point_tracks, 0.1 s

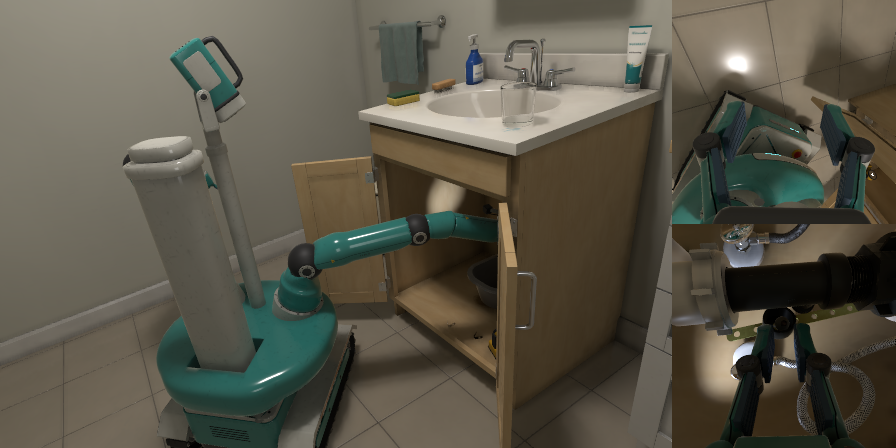R 632 -101 1489, 49 -56 67, -21 -82 -53, 18. L -473 -82 1781, 43 74 52, 84 -53 7, 65. Camera 1185, -14 -89 -43
0: (515.8, 212.3, 1.408)
1: (523.3, 197.8, 1.499)
2: (523.6, 188.1, 1.479)
10: (199.8, 178.8, 1.719)
11: (226.4, 196.9, 1.785)
12: (208.0, 208.2, 1.778)

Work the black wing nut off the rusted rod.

0: (515.2, 214.6, 1.391)
1: (520.2, 198.4, 1.484)
2: (520.3, 191.0, 1.469)
10: (199.7, 178.8, 1.719)
11: (226.3, 196.9, 1.784)
12: (208.0, 208.2, 1.778)
